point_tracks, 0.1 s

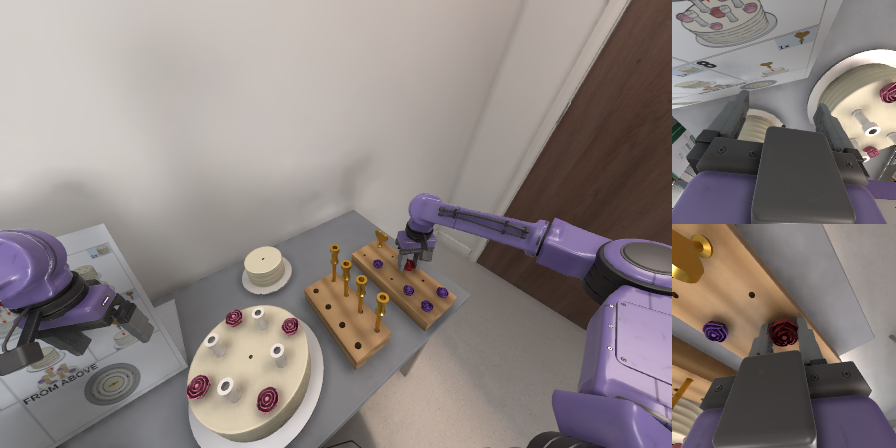R 223 124 691, 0 77 63, 99 -7 9, 37. L -405 209 408, 0 77 63, 98 -13 17, 94. Base. Camera 592, 0 -77 -63
0: (416.2, 234.4, 0.615)
1: (398.4, 264.0, 0.689)
2: (416.2, 262.4, 0.694)
10: (61.7, 301.2, 0.332)
11: (147.5, 330.9, 0.417)
12: (76.1, 344.6, 0.399)
base: (0.000, 0.000, 0.000)

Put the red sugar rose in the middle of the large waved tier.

0: (416.5, 233.2, 0.613)
1: (399.0, 263.2, 0.686)
2: (416.1, 261.5, 0.691)
10: (61.8, 301.1, 0.332)
11: (147.5, 330.8, 0.418)
12: (76.1, 344.5, 0.399)
